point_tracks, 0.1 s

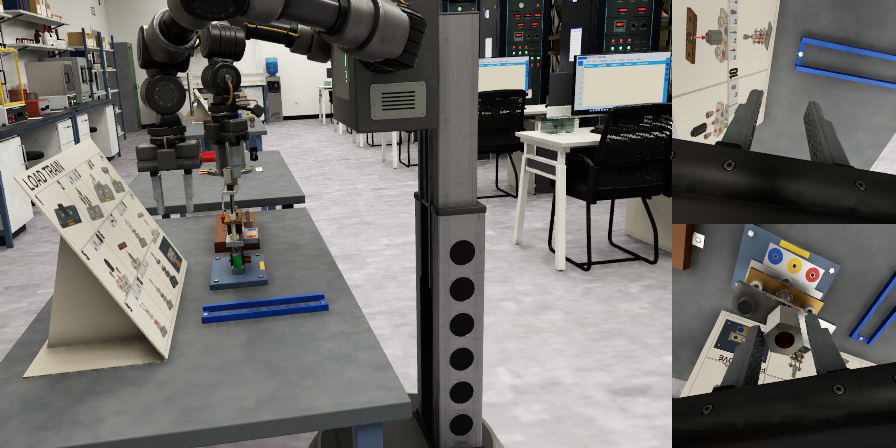R -244 -120 1427, 5 97 25, 70 15 -70, 42. L -302 -32 1170, 4 97 26, 99 -7 10, 42. Base. Camera 1242, -5 -97 -25
0: (223.7, 117.9, 1.396)
1: (220.8, 169.5, 1.448)
2: (236.5, 171.9, 1.405)
10: (167.3, 142.1, 1.139)
11: (191.1, 204.6, 1.173)
12: (157.6, 206.9, 1.166)
base: (0.000, 0.000, 0.000)

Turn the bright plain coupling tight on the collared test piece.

0: (223.7, 118.0, 1.397)
1: (219.6, 169.8, 1.446)
2: (237.7, 171.7, 1.408)
10: (167.2, 142.1, 1.139)
11: (191.1, 204.7, 1.173)
12: (157.6, 206.9, 1.166)
